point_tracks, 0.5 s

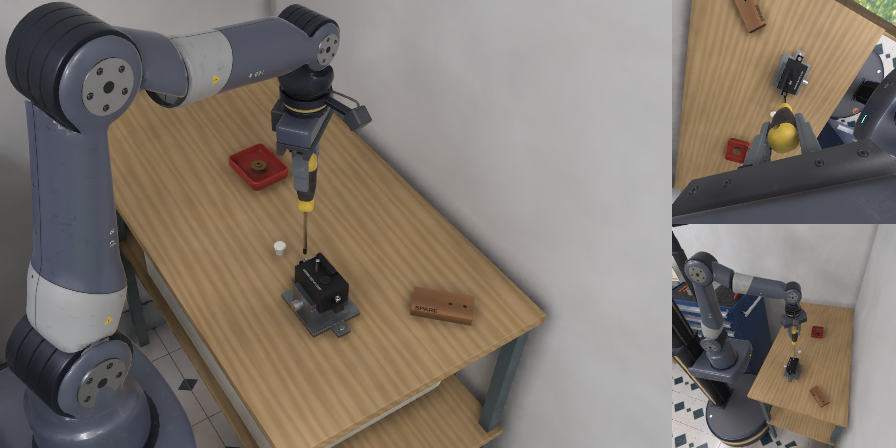R -43 -73 1137, -2 71 70, -29 67 -69, 33. Base. Camera 997, 4 -71 -70
0: (304.7, 105.0, 1.053)
1: (310.7, 161.4, 1.155)
2: (299.2, 184.1, 1.119)
base: (0.000, 0.000, 0.000)

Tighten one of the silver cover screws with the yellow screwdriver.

0: (305.7, 108.9, 1.058)
1: (310.5, 166.7, 1.157)
2: (301.1, 185.4, 1.127)
